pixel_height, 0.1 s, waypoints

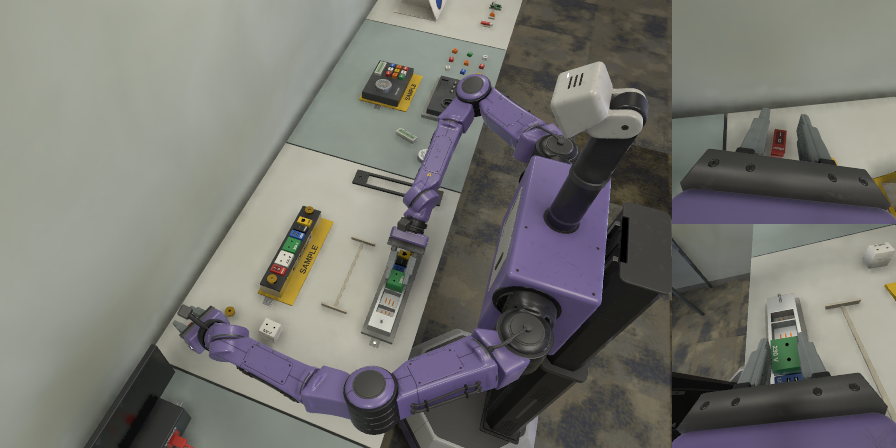R 163 1103 647, -29 59 -76, -93 0 36, 37. L -351 1093 523, -65 55 53, 63 0 77, 39. Base. Camera 1178, 0 80 59, 100 -1 0

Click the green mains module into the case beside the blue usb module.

R395281047500501500490 L186318085 B500500500
